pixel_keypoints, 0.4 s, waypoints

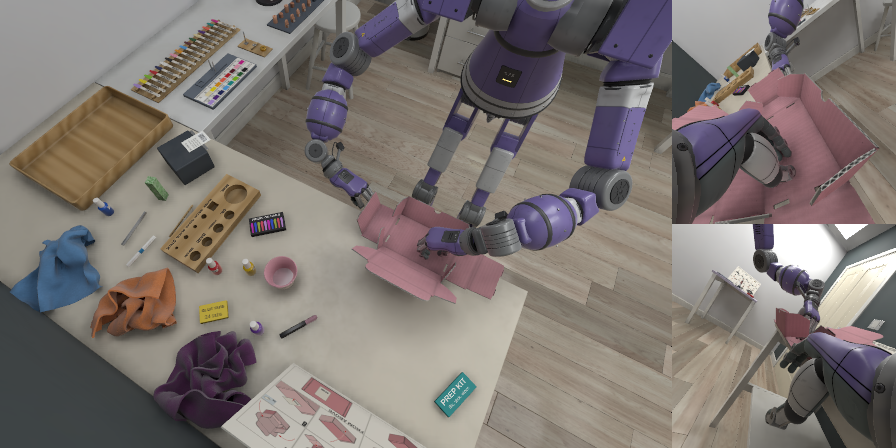R 92 -58 1128, 38 71 59, 62 27 -73, 65, tips 15 7 124, 24 86 126, 6 87 125, -10 40 66. L 269 73 984, 1 48 88, 91 37 -21, 14, tips 16 -33 124, 21 -61 125, 3 -64 125, -12 -64 121. Base. Camera 1700, -2 -48 -88

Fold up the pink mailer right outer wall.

R518419471523462470540471475t501509500i500496500m500496500r500500499 L608511510607546507589535510t497512502i500492501m501500500r500500500 B500500500
